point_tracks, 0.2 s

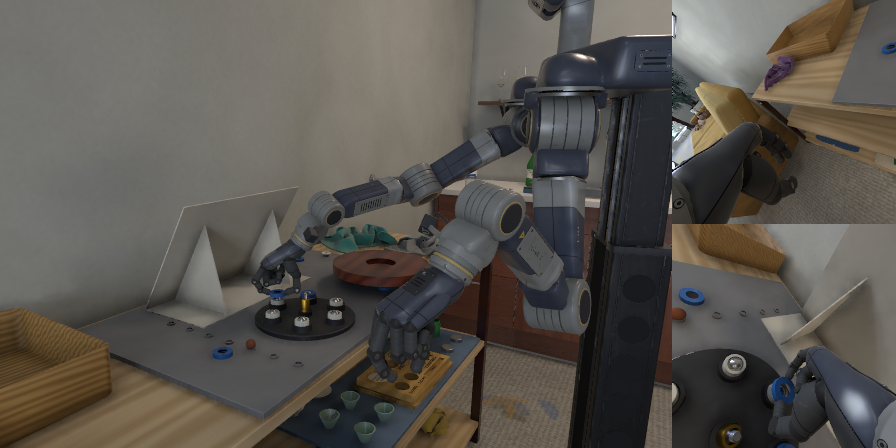R -138 170 1158, -1 98 20, -100 -1 3, 19, tips 17 22 106, 17 70 108, 6 44 66, -10 41 60, -22 40 54. L 89 189 654, 0 98 21, 93 -7 37, 25, tips 14 -26 125, 23 -67 126, 7 -67 126, -9 -40 66, -21 -39 59. Base. Camera 455, 1 -98 -20
0: (275.9, 245.8, 1.134)
1: (285.0, 295.2, 1.158)
2: (268.4, 294.9, 1.159)
3: (0.017, 0.022, 0.106)
4: (0.017, 0.070, 0.108)
5: (0.006, 0.044, 0.066)
6: (-0.010, 0.041, 0.060)
7: (-0.022, 0.040, 0.054)
10: (404.5, 279.1, 0.629)
11: (416.2, 361.9, 0.662)
12: (386.3, 368.1, 0.645)
13: (0.014, -0.026, 0.125)
14: (0.023, -0.067, 0.126)
15: (0.007, -0.067, 0.126)
16: (-0.009, -0.040, 0.066)
17: (-0.021, -0.039, 0.059)
base: (0.000, 0.000, 0.000)

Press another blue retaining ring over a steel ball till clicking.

0: (276.0, 246.1, 1.135)
1: (282.0, 295.4, 1.159)
2: (271.6, 295.2, 1.160)
3: (0.017, 0.025, 0.106)
4: (0.017, 0.067, 0.107)
5: (0.006, 0.044, 0.067)
6: (-0.010, 0.041, 0.059)
7: (-0.021, 0.040, 0.054)
10: (404.5, 279.1, 0.629)
11: (416.1, 361.9, 0.662)
12: (386.3, 368.0, 0.645)
16: (-0.010, -0.040, 0.066)
